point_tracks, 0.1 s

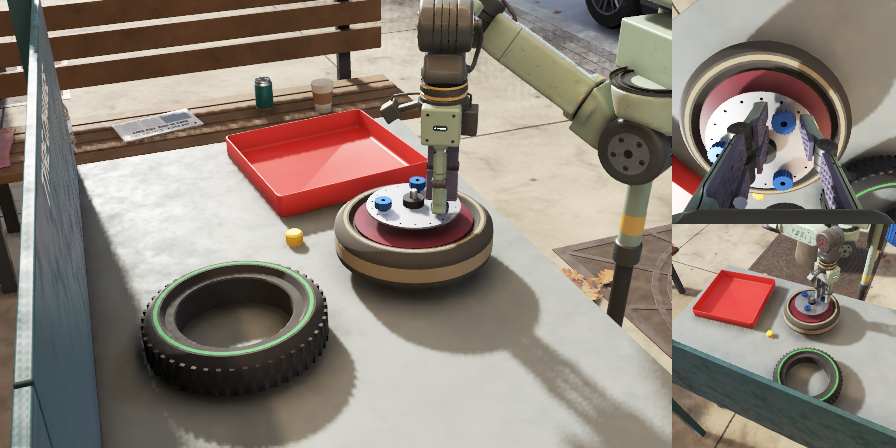R 150 -42 1147, 4 87 49, -20 49 -85, 31. Camera 1547, -4 -87 -49
0: (442.0, 115.7, 1.088)
1: (441.1, 186.0, 1.169)
2: (437.9, 202.3, 1.126)

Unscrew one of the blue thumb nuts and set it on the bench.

0: (441.9, 117.0, 1.089)
1: (449.8, 188.6, 1.165)
2: (428.8, 201.7, 1.132)
